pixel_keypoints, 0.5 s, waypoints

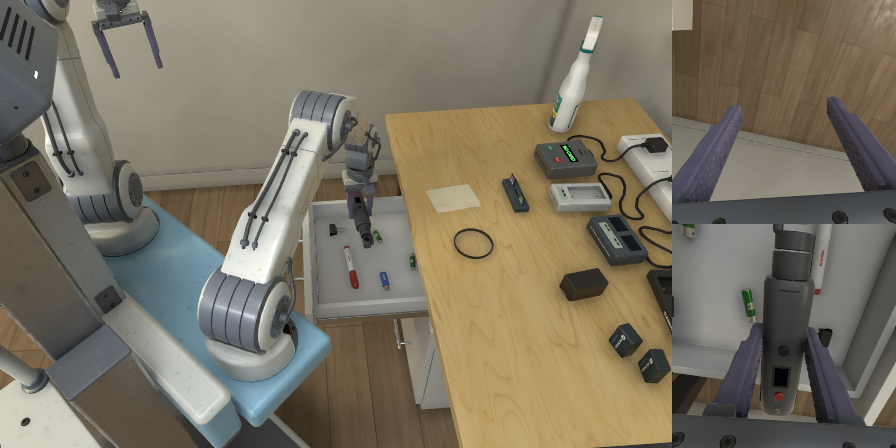R 62 -29 1285, 4 68 73, -99 14 -8, 35. L -431 -341 1072, 3 68 73, -92 31 -25, 80. Camera 1043, -3 -68 -73

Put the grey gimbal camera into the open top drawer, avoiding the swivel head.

R523446521526495519519496521 L282183501
